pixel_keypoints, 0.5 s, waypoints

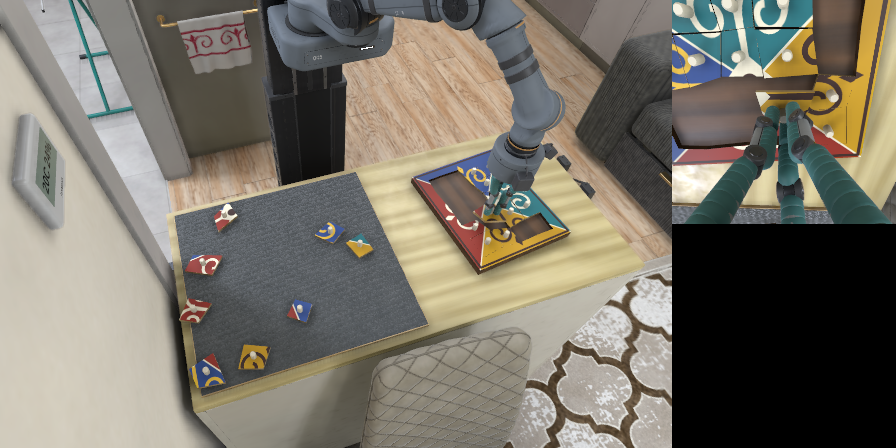R 369 -37 1092, -1 59 81, 89 38 -26, 10. Base. Camera 921, 0 -59 -81

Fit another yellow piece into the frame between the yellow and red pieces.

R673431510654478508662483510 B500500500
